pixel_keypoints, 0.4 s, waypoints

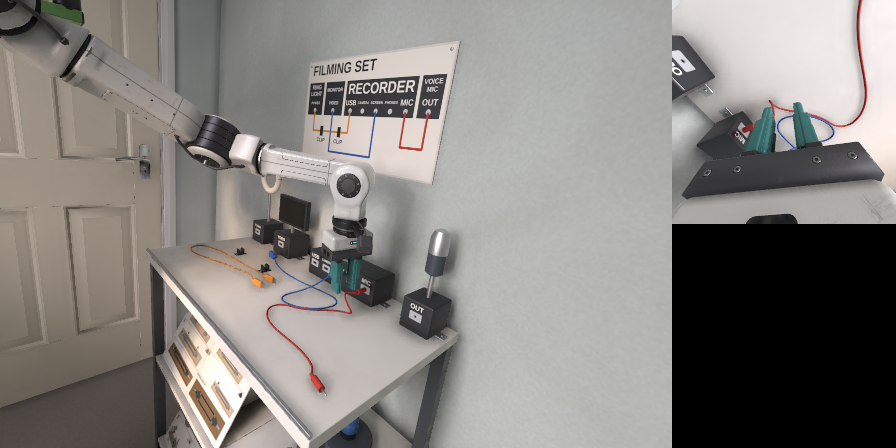R 17 130 677, -7 94 33, -89 9 -45, 28. Base. Camera 383, 12 -96 -25

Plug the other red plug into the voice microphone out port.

R472530366490628294466636280 B500500500
